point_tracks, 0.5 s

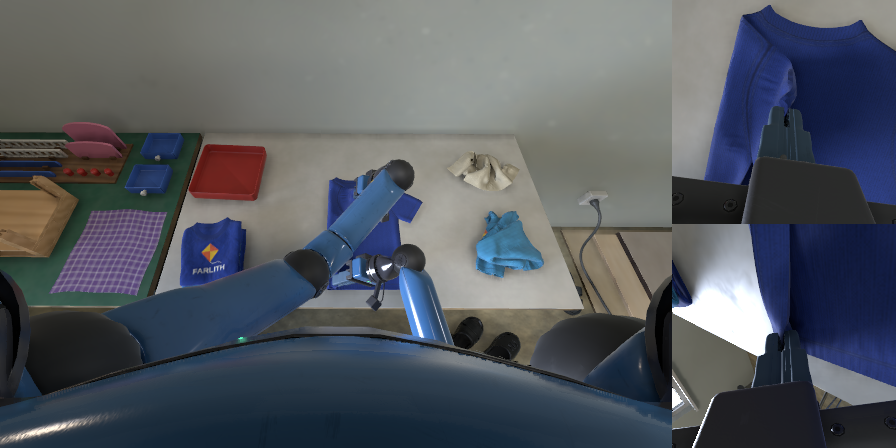R 7 157 767, -71 33 63, 71 34 62, 4. L 70 -93 862, -35 10 93, 94 8 34, 2. Base. Camera 784, 0 -47 -88
0: (371.5, 269.6, 0.692)
1: (334.4, 278.4, 0.760)
2: (340.4, 280.3, 0.775)
10: (376.0, 184.5, 0.750)
11: (360.6, 193.6, 0.866)
12: (354.1, 192.8, 0.858)
base: (0.000, 0.000, 0.000)

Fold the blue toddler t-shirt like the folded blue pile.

0: (375.4, 271.5, 0.704)
1: (337.7, 279.6, 0.769)
2: (342.4, 281.2, 0.782)
10: (385.2, 196.4, 0.787)
11: (366.5, 200.7, 0.900)
12: (361.1, 200.2, 0.892)
